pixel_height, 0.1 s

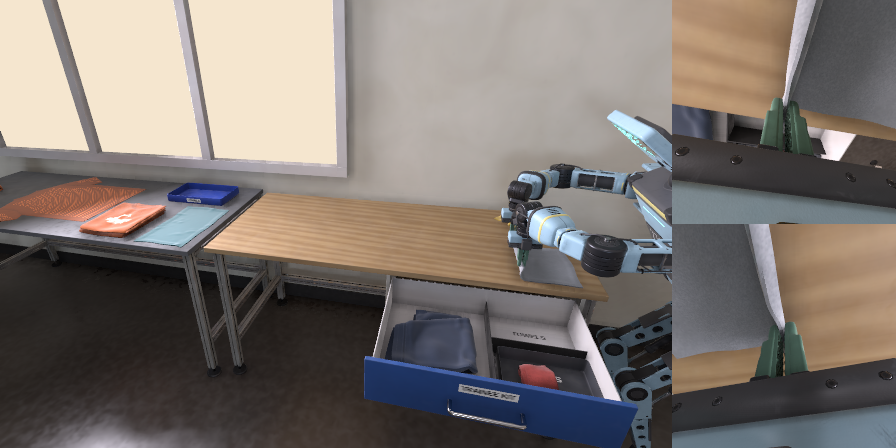R 728 782 1440, 4 100 -1, -97 5 25, 4. L 675 785 1237, 4 100 -2, 97 -5 -26, 5. Base. Camera 1031, -1 44 90, 100 3 0

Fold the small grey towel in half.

R517233263501500504496 L526259262501500504495 B500500500
